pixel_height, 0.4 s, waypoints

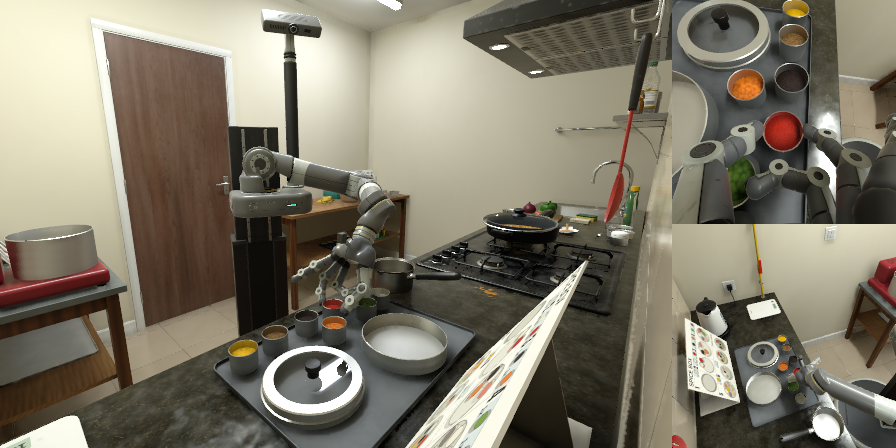R -4 368 750, -42 77 -48, -77 -2 64, 50, tips 0 -39 176, 30 126 155, 0 34 179, -30 -25 119. Camera 419, 0 22 98, 100 0 0

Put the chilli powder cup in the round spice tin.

R333289082500494500485t500509498i500500500m500489497r500500500
